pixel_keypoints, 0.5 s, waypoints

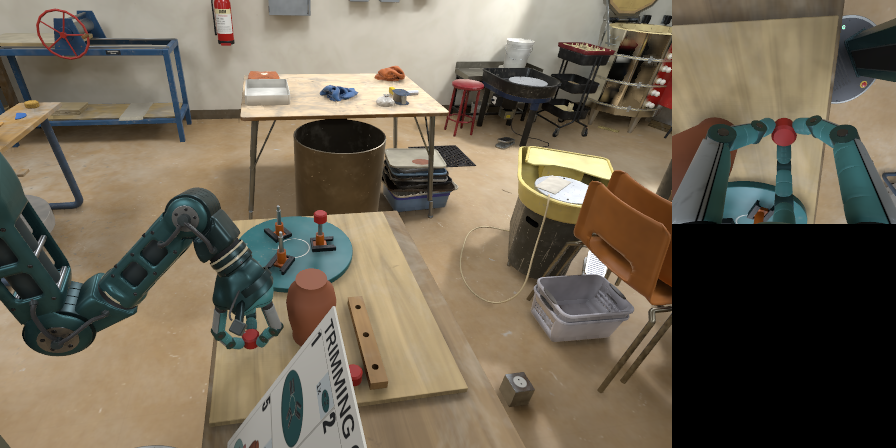R -147 192 695, -2 83 56, -92 -24 32, 25, tips 0 -21 152, 18 10 151, -18 10 152. Base. Camera 608, 3 -83 -56

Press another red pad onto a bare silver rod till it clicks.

R396480614413560612398557597t500509496i488493494m512493494 B500500500
